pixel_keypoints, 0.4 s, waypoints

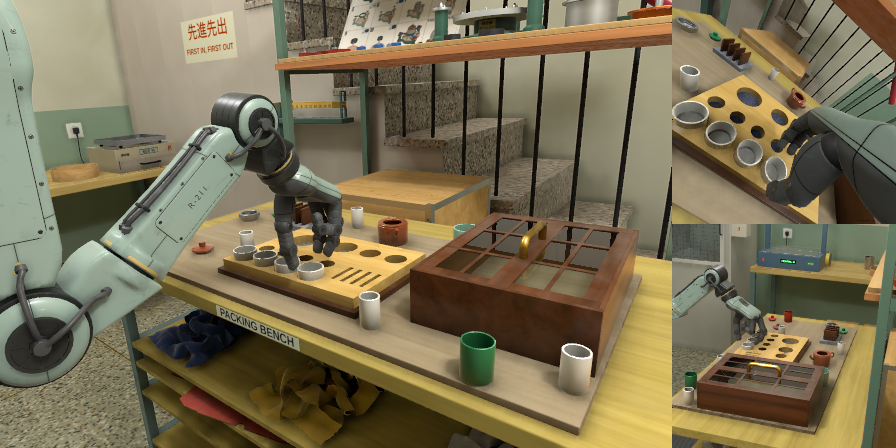R -47 47 777, 6 95 29, 62 -26 74, 56, tips 19 18 149, 31 93 150, 8 93 150, -13 49 75. Base. Camera 351, -5 -96 -29

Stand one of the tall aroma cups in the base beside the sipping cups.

R444403564438509563462493560t500500500i500501500r500499504 B500500500
